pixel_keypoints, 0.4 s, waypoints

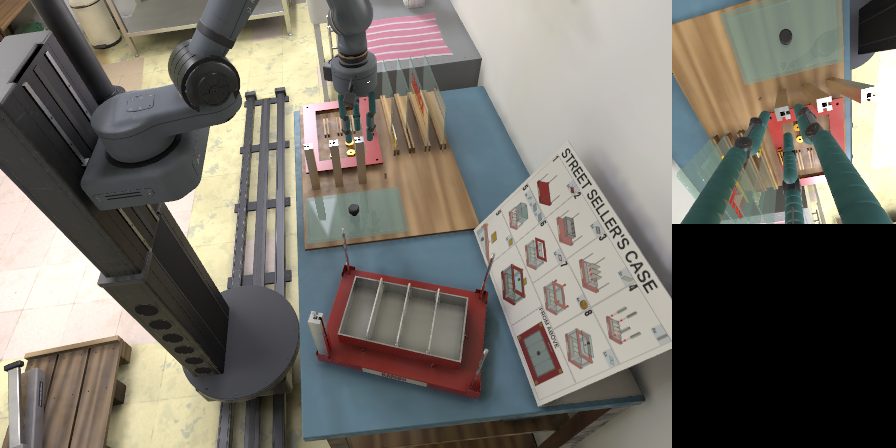R 57 -230 1087, 10 63 77, -82 48 -29, 45. Base. Camera 875, -10 -62 -77

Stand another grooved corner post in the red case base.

R520322530532373527512389528 B500500500
